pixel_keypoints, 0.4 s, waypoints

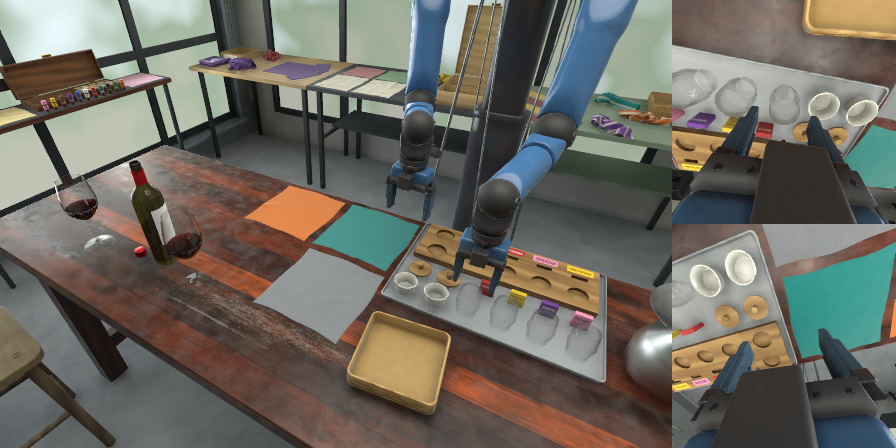R 190 -41 986, 1 81 59, -80 -34 49, 94. L 317 129 857, 2 81 59, -86 -29 42, 70. Base. Camera 724, -1 -81 -59

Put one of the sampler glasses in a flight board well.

R576414500 L647523503618575501654595505
